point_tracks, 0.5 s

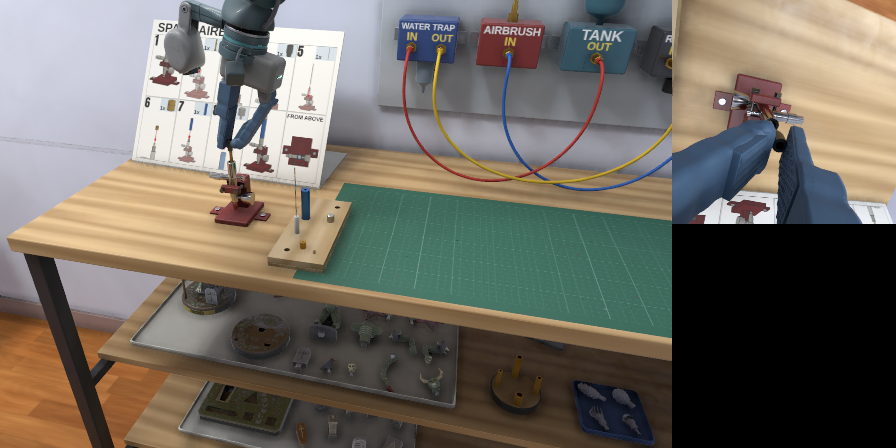R -170 -132 787, -27 81 52, -93 -37 9, 9. Camera 417, 1 -87 -50
0: (240.3, 65.2, 0.725)
1: (235.7, 142.6, 0.785)
2: (219.1, 136.1, 0.788)

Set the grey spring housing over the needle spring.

0: (234.8, 64.3, 0.726)
1: (234.6, 142.3, 0.786)
2: (218.9, 137.2, 0.789)
